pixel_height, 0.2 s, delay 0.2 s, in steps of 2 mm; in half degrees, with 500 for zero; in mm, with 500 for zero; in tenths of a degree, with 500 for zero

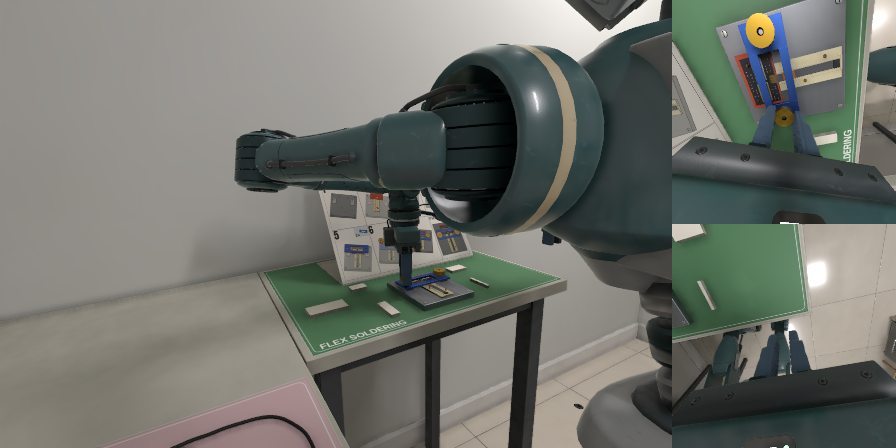R 465 205 670, 0 100 -1, 91 0 40, 15. L 139 270 659, 1 100 0, -6 0 -100, 24. Base. Camera 1161, -1 21 98, 100 6 0

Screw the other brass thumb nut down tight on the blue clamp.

R551237478 L404276446501611501476 B500500500
